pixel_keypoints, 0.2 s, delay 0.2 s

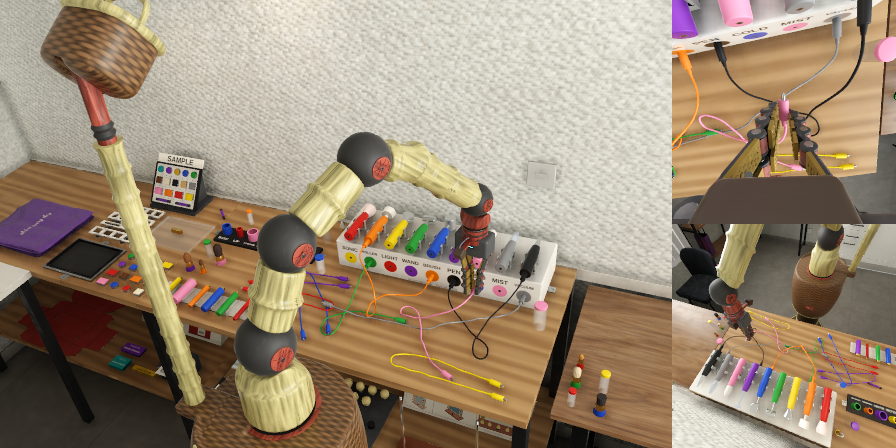R 368 166 1762, 10 81 57, 81 27 -52, 12. Base. Camera 1319, -11 -82 -57

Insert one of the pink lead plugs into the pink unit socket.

R656555537651604533658607538 B500500500
